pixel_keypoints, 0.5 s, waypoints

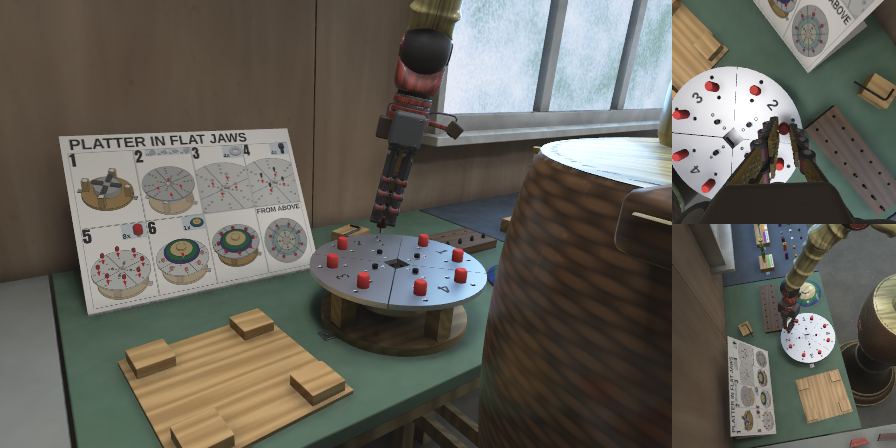R 87 -22 815, -20 93 32, 7 -31 95, 16. Camera 1202, 3 -95 -32

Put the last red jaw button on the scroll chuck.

R561390503544491505544484499
